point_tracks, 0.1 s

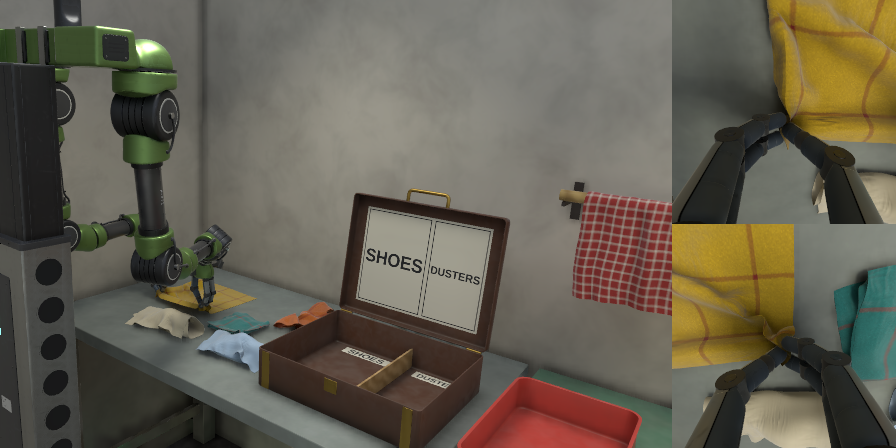R -435 254 1900, -4 97 25, 81 17 -56, 0, tips 0 -6 147, 12 6 148, -12 7 147. L -604 219 2016, -3 97 25, 81 17 -56, 0, tips 0 6 146, 12 -6 147, -12 -6 146. Base. Camera 1532, 5 -97 -23
0: (200.5, 265.9, 1.870)
1: (199.2, 300.1, 1.905)
2: (203.4, 301.6, 1.894)
3: (0.000, -0.006, 0.147)
4: (0.012, 0.006, 0.148)
5: (-0.012, 0.007, 0.147)
10: (158.7, 253.2, 1.986)
11: (162.0, 287.0, 2.010)
12: (158.2, 285.7, 2.022)
13: (0.000, 0.006, 0.146)
14: (0.012, -0.006, 0.147)
15: (-0.012, -0.006, 0.146)
base: (0.000, 0.000, 0.000)

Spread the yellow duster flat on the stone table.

0: (196.4, 271.6, 1.861)
1: (194.8, 306.1, 1.895)
2: (199.0, 307.6, 1.884)
3: (0.000, 0.012, 0.138)
4: (0.012, -0.007, 0.142)
5: (-0.012, -0.005, 0.142)
10: (154.7, 258.5, 1.977)
11: (157.6, 292.6, 2.000)
12: (153.9, 291.2, 2.011)
13: (0.000, -0.009, 0.138)
14: (0.012, 0.004, 0.141)
15: (-0.012, 0.004, 0.142)
